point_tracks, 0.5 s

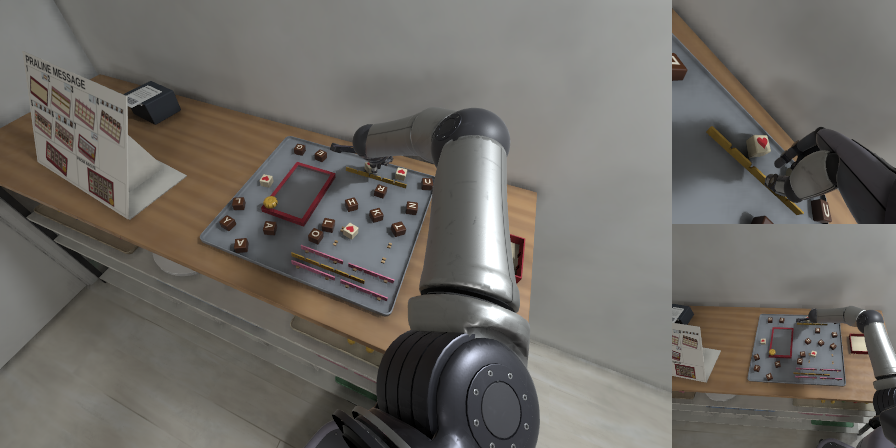R 112 -151 857, 4 56 83, 48 -74 47, 4, tips 12 27 104, 13 51 105, 5 37 62, -8 34 56. Base. Head -46 52. Camera 1426, 0 -62 -78
0: (379.9, 132.3, 0.757)
1: (374.6, 170.3, 0.851)
2: (378.3, 164.5, 0.862)
3: (0.012, 0.027, 0.104)
4: (0.013, 0.051, 0.105)
5: (0.005, 0.037, 0.062)
6: (-0.008, 0.034, 0.056)
base: (0.000, 0.000, 0.000)
head: (-0.801, 0.900)

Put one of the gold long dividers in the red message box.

0: (379.9, 133.3, 0.759)
1: (374.7, 171.1, 0.853)
2: (378.4, 165.3, 0.864)
4: (0.012, 0.052, 0.106)
